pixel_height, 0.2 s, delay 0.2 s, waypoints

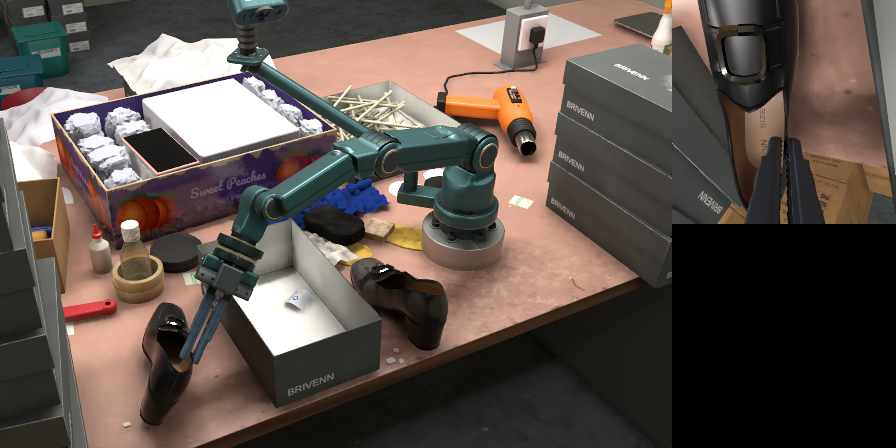R -197 781 855, -40 72 -57, 89 45 -6, 4. Camera 850, 0 55 84, 100 -1 0

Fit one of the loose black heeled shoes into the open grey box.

R189336098500500500496
